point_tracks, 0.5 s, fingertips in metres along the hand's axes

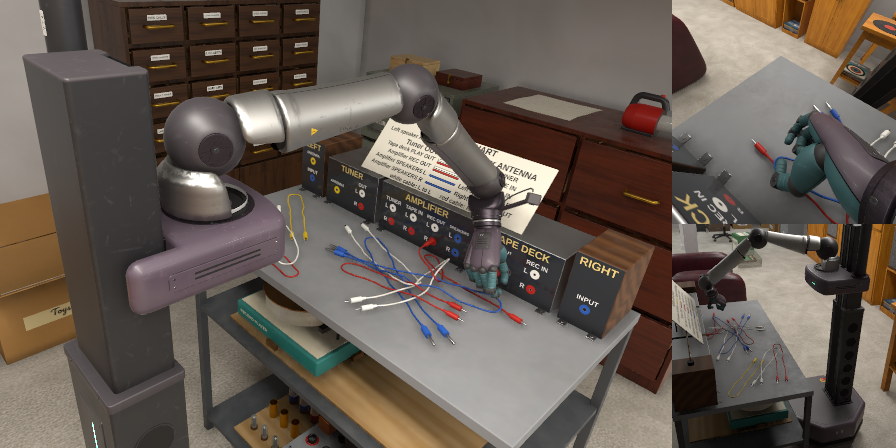R 355 142 1162, 37 85 38, -50 53 -68, 13, tips 18 27 106, 17 67 107, 7 44 75, -10 40 66, -22 39 59. Base. Camera 697, 6 -89 -46
0: (485.7, 242.8, 1.117)
1: (503.0, 284.8, 1.174)
2: (498.4, 294.3, 1.151)
3 thumb: (0.018, 0.027, 0.106)
4 index: (0.017, 0.067, 0.107)
5 middle: (0.007, 0.044, 0.075)
6 ring: (-0.010, 0.040, 0.066)
7 little: (-0.022, 0.039, 0.059)
base: (0.000, 0.000, 0.000)

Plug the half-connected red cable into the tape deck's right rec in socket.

0: (487.8, 247.3, 1.116)
1: (505.7, 289.6, 1.171)
2: (500.5, 299.1, 1.149)
3 thumb: (0.017, 0.026, 0.107)
7 little: (-0.022, 0.040, 0.059)
